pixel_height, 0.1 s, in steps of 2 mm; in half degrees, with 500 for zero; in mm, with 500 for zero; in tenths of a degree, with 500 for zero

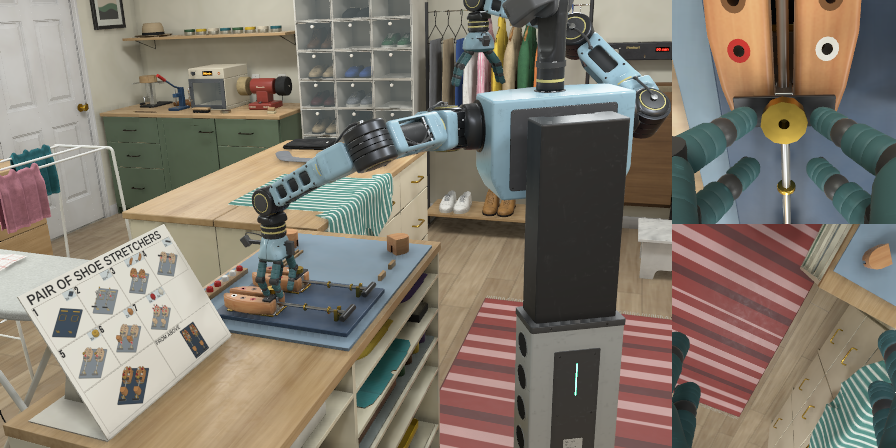R 397 231 1985, 0 100 0, -100 0 -8, 112, tips 19 -66 131, 19 66 131, -19 66 131, -19 -66 131. L -171 642 1501, 0 100 -1, 42 1 91, 32, tips 19 24 131, 19 -24 131, -19 -24 131, -19 23 131. Base. Camera 1605, -2 31 95, 100 5 0

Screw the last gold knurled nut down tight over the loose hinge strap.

R477079687500500500500 L279285482500424501499t500500500i500500500m500500500r500500500 B500500500
